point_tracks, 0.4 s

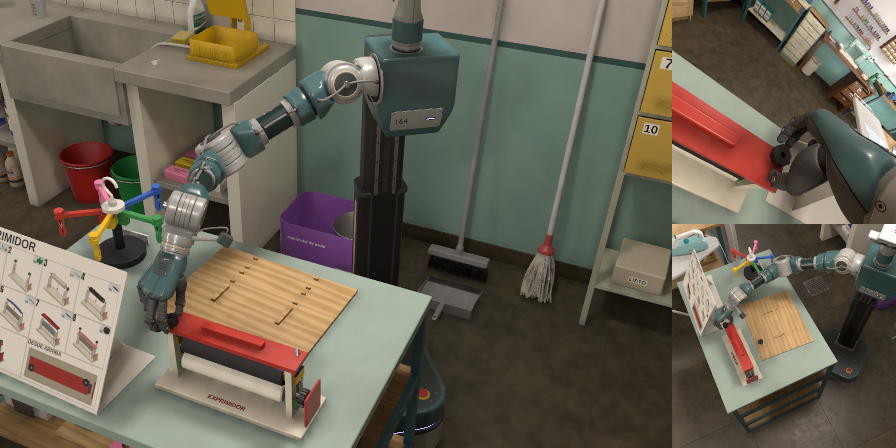R -335 192 1511, -4 84 54, -40 49 -78, 41, tips 15 19 124, 24 74 125, 6 75 125, -10 40 66, -21 39 59. Base. Camera 1171, 2 -83 -55
0: (164.3, 270.1, 1.446)
1: (178.0, 309.2, 1.534)
2: (160.8, 326.7, 1.487)
3: (0.015, 0.019, 0.124)
4: (0.024, 0.074, 0.125)
5: (0.006, 0.075, 0.125)
6: (-0.010, 0.040, 0.066)
7: (-0.021, 0.039, 0.059)
base: (0.000, 0.000, 0.000)

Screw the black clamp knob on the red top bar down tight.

0: (164.2, 270.2, 1.445)
1: (177.1, 310.1, 1.532)
2: (161.7, 325.7, 1.490)
3: (0.015, 0.023, 0.124)
4: (0.024, 0.070, 0.125)
5: (0.006, 0.070, 0.125)
